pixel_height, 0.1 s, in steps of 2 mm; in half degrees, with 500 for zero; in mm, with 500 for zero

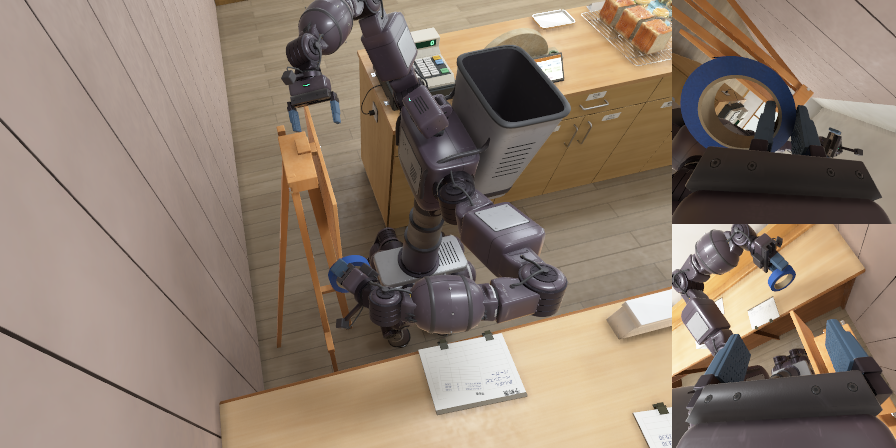R -94 715 794, 13 62 -77, -97 24 3, 94. L -44 934 499, -56 37 74, -52 -85 3, 22. Camera 2378, -5 82 56, 100 6 0

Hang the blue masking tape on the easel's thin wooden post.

R312125829495514488500 L335255741514500505478
